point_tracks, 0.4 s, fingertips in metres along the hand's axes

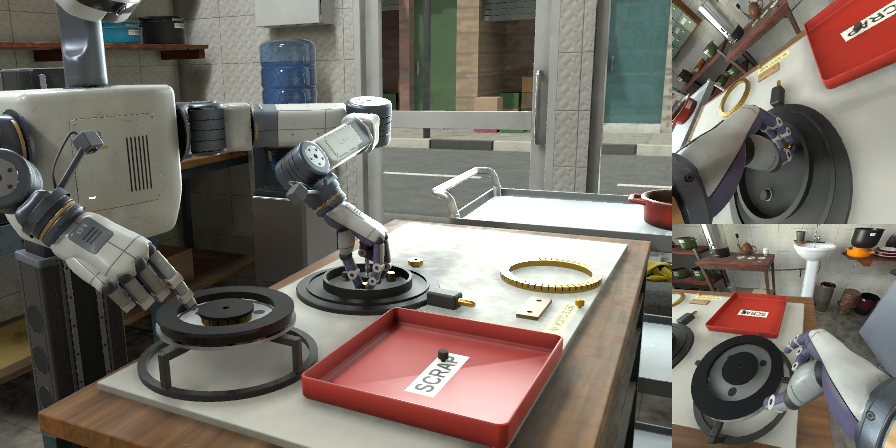R -214 87 838, 38 68 62, 78 12 -62, 54, tips 15 -1 125, 15 94 125, 7 44 74, -10 40 67, -21 39 59. L 48 99 1153, 4 97 22, -97 -1 23, 3, tips 14 -38 124, 25 -57 125, 6 -55 125, -10 -43 56, -22 -41 51. Base. Camera 406, -3 -97 -23
0: (104.5, 227.7, 0.763)
1: (144.2, 287.5, 0.861)
2: (181.5, 298.8, 0.815)
3 thumb: (0.015, -0.001, 0.125)
4 index: (0.015, 0.094, 0.125)
5 middle: (0.007, 0.044, 0.074)
6 ring: (-0.010, 0.040, 0.067)
7 little: (-0.021, 0.039, 0.059)
10: (361.2, 212.2, 1.126)
11: (356.8, 280.7, 1.156)
12: (369.9, 281.2, 1.151)
13 thumb: (0.014, -0.038, 0.124)
14 index: (0.025, -0.057, 0.125)
15 middle: (0.006, -0.055, 0.125)
16 ring: (-0.010, -0.043, 0.056)
17 little: (-0.022, -0.041, 0.051)
base: (0.000, 0.000, 0.000)

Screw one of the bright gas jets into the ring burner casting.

0: (105.5, 228.3, 0.762)
1: (144.9, 288.0, 0.860)
2: (182.5, 299.5, 0.814)
4 index: (0.015, 0.095, 0.126)
6 ring: (-0.010, 0.041, 0.066)
10: (362.3, 218.7, 1.129)
11: (358.2, 286.8, 1.159)
12: (369.7, 287.3, 1.154)
13 thumb: (0.018, -0.062, 0.114)
14 index: (0.021, -0.044, 0.119)
15 middle: (0.005, -0.045, 0.120)
16 ring: (-0.010, -0.044, 0.056)
17 little: (-0.021, -0.041, 0.052)
